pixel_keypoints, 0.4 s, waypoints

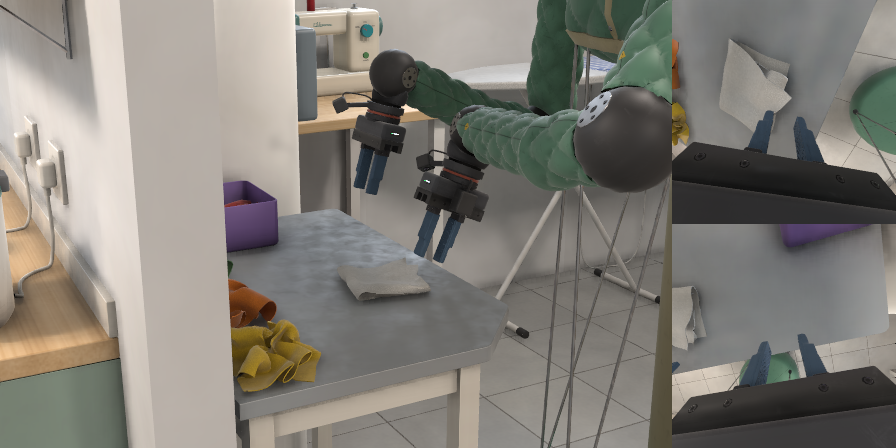R 56 -72 1781, -23 96 17, -43 -26 86, 39. L 155 45 1583, -35 93 10, 83 26 49, 30. Base. Camera 560, -2 -96 -30

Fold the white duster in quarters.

R545346500 L607412488603521495575516494 B500500500
